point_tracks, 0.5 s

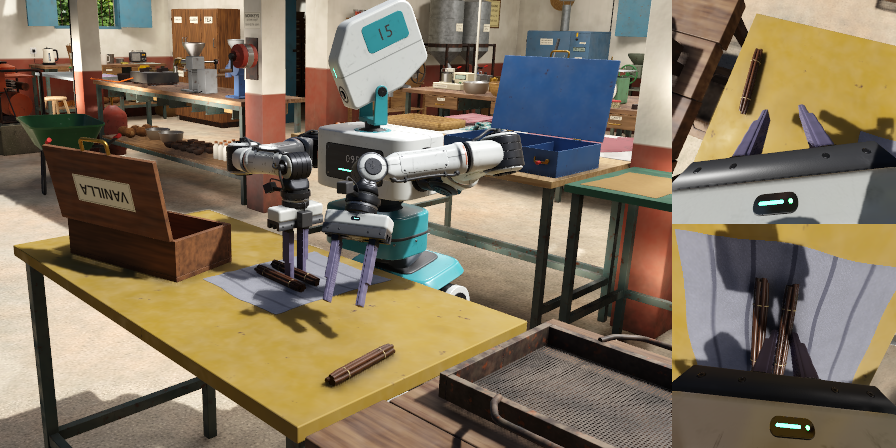R -97 116 1685, -2 96 27, 76 -16 63, 24. L 16 141 1352, -19 96 -21, -93 -11 34, 54. Base. Camera 1379, 2 -96 -27
0: (294.5, 223.2, 1.653)
1: (286.9, 273.8, 1.671)
2: (301.7, 269.9, 1.699)
10: (355.0, 236.3, 1.378)
11: (325.0, 294.0, 1.365)
12: (361.7, 299.8, 1.339)
base: (0.000, 0.000, 0.000)

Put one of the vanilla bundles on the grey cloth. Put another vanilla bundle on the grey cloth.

0: (294.5, 224.3, 1.653)
1: (284.4, 275.5, 1.666)
2: (304.2, 270.3, 1.704)
10: (390.7, 258.2, 1.282)
11: (352.8, 316.1, 1.287)
12: (386.4, 327.2, 1.242)
